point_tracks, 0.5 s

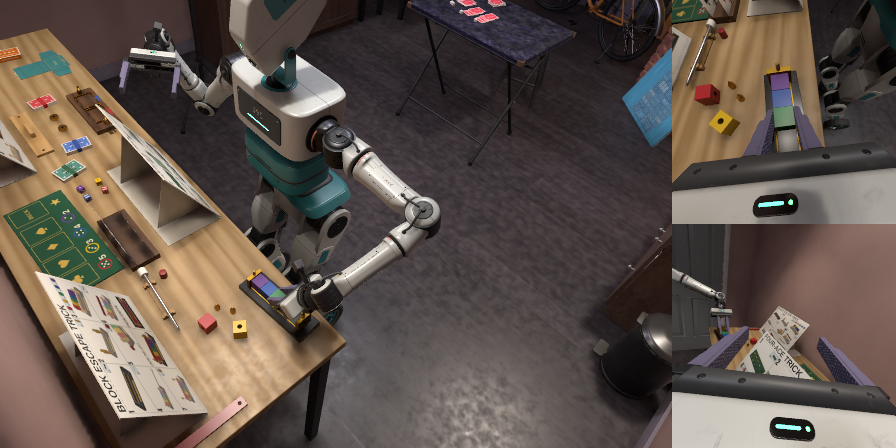R -541 -385 1351, 12 81 -58, -97 -3 -25, 128. L -162 202 1309, -55 13 83, 66 -54 52, 35. Base. Camera 1192, 8 -65 -76
0: (151.9, 64.4, 1.421)
1: (174.5, 92.4, 1.369)
2: (119.7, 87.0, 1.333)
10: (297.5, 295.1, 1.209)
11: (284.1, 289.3, 1.323)
12: (269.8, 301.5, 1.294)
base: (0.000, 0.000, 0.000)

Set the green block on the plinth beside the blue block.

0: (151.9, 64.5, 1.421)
1: (174.5, 92.4, 1.370)
2: (119.7, 87.0, 1.333)
10: (297.5, 295.3, 1.209)
11: (285.6, 288.1, 1.326)
12: (268.2, 302.9, 1.291)
